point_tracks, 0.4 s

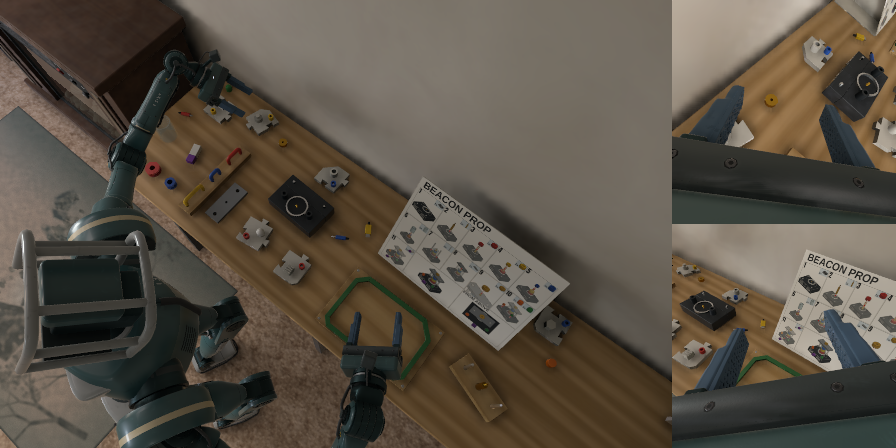R 87 197 989, 18 -74 65, 94 -6 -33, 76. L -267 -355 1385, 80 40 45, -16 87 -47, 76. Base. Camera 1324, -1 -39 -92
0: (369.0, 372.9, 0.911)
1: (354.7, 317.9, 1.005)
2: (399.8, 318.4, 0.973)
10: (204.8, 78.7, 1.331)
11: (238.7, 113.2, 1.362)
12: (247.2, 88.6, 1.407)
base: (0.000, 0.000, 0.000)

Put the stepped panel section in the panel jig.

0: (369.1, 372.8, 0.911)
1: (354.9, 317.8, 1.004)
2: (400.0, 318.3, 0.972)
10: (212.4, 77.6, 1.406)
11: (242.5, 111.9, 1.457)
12: (249.8, 87.0, 1.495)
